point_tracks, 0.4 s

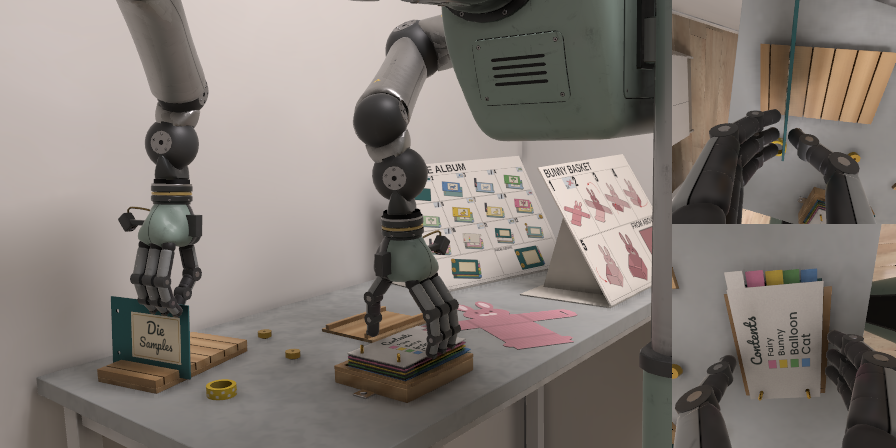R 104 159 1068, 7 98 20, 74 8 -67, 105, tips 0 -66 145, 23 57 147, 0 57 147, -23 57 147. L -243 116 1087, -2 100 6, 51 -4 86, 9, tips 0 14 145, 23 -13 146, 0 -13 147, -23 -13 147. Base. Camera 376, -4 -99 -14
0: (402.8, 252.6, 1.044)
1: (373.3, 325.4, 1.110)
2: (442.8, 341.2, 1.026)
3: (0.000, -0.066, 0.145)
4: (0.023, 0.057, 0.147)
5: (0.000, 0.057, 0.147)
6: (-0.023, 0.057, 0.147)
10: (170.8, 220.3, 1.080)
11: (177.3, 300.2, 1.099)
12: (163.3, 302.8, 1.074)
13: (0.000, 0.014, 0.145)
14: (0.023, -0.013, 0.146)
15: (0.000, -0.013, 0.147)
16: (-0.023, -0.013, 0.147)
base: (0.000, 0.000, 0.000)

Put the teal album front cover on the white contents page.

0: (401.9, 240.1, 1.042)
1: (367.3, 312.7, 1.114)
2: (448.2, 330.1, 1.017)
3: (0.000, -0.073, 0.145)
4: (0.023, 0.070, 0.147)
5: (0.000, 0.070, 0.147)
6: (-0.023, 0.070, 0.147)
10: (170.8, 220.2, 1.079)
11: (177.4, 300.1, 1.099)
12: (163.3, 302.8, 1.074)
